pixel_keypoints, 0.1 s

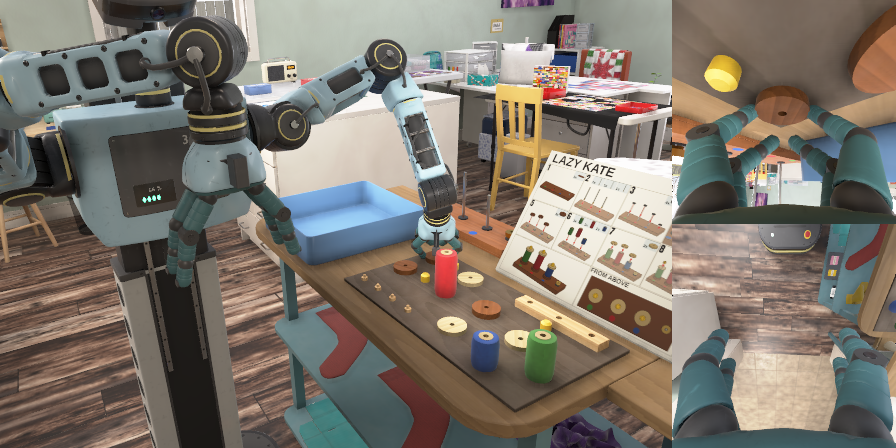R -116 33 614, 5 93 37, 85 -23 48, 112, tips 19 -66 131, 19 66 131, -19 66 131, -19 -66 131. L 245 60 1308, 14 57 81, -98 -3 19, 48, tips 18 30 131, 19 -34 131, -19 -13 127, -19 13 127. Base. Camera 1408, -5 -93 -37

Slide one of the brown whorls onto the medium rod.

R385389500342565500449520500 L599478500588521499610522501t500488498i500521496m500500500r500500500 B500500500
